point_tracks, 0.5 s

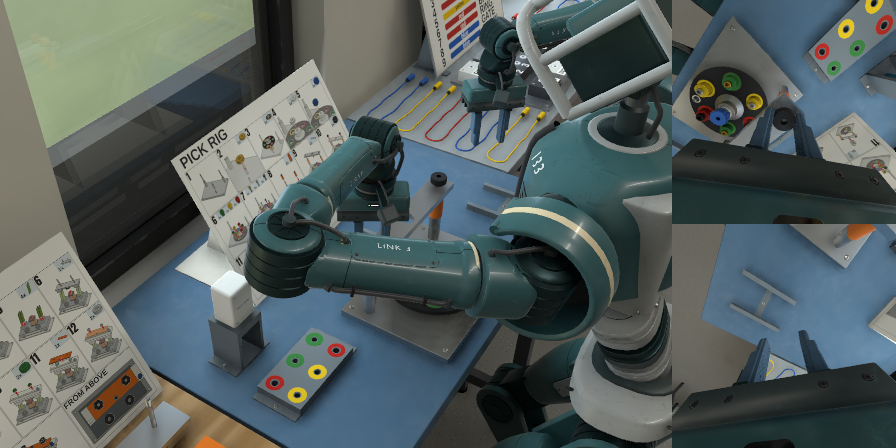R 298 -171 1507, 1 78 63, -98 12 -13, 41. L 58 39 1254, 1 78 63, -100 0 1, 28. Base. Camera 1780, -1 -78 -63
0: (494.1, 81.1, 1.431)
1: (501.7, 134.2, 1.511)
2: (471.9, 137.4, 1.503)
10: (372.2, 187.6, 1.179)
11: (355.7, 246.8, 1.254)
12: (385.2, 246.8, 1.254)
base: (0.000, 0.000, 0.000)

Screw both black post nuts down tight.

0: (494.5, 81.3, 1.433)
1: (501.9, 134.1, 1.513)
2: (472.4, 137.7, 1.504)
10: (372.8, 187.5, 1.179)
11: (360.2, 245.9, 1.256)
12: (381.8, 247.6, 1.252)
